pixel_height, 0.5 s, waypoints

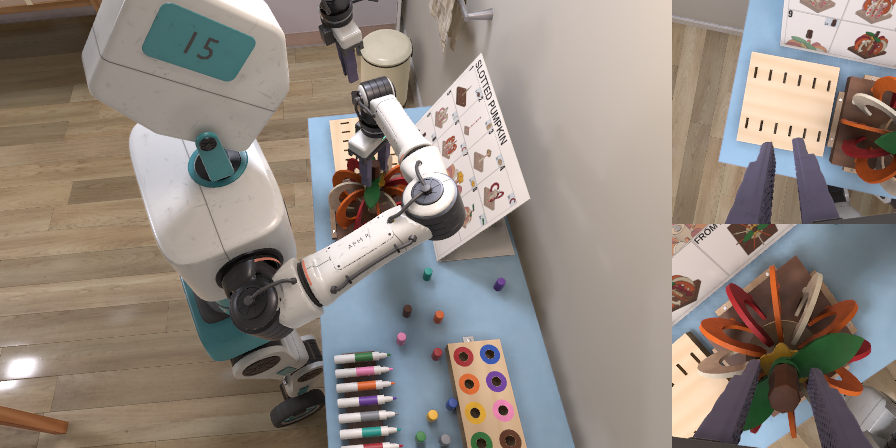R 41 943 670, 0 100 0, -66 0 -75, 50. L -11 834 894, 13 99 6, 42 0 -91, 19. Base. Camera 1138, -5 87 49, 100 6 0

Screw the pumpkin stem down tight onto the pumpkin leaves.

R373169207500500500500 B500500500
